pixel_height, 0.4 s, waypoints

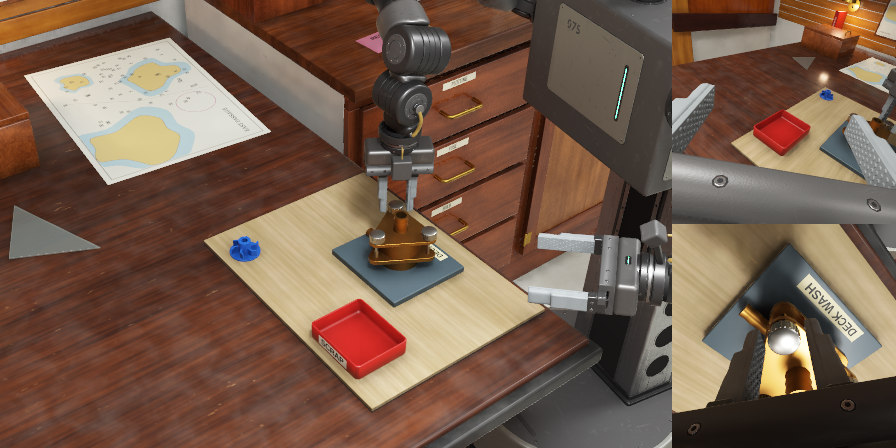R 111 966 1296, 0 100 0, 100 0 8, 35. L 278 809 947, -96 11 27, 27 5 96, 110. Base. Camera 1065, 1 62 79, 100 -1 0

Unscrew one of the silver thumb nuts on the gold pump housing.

R395202099500561500481 L541266256 B500500500
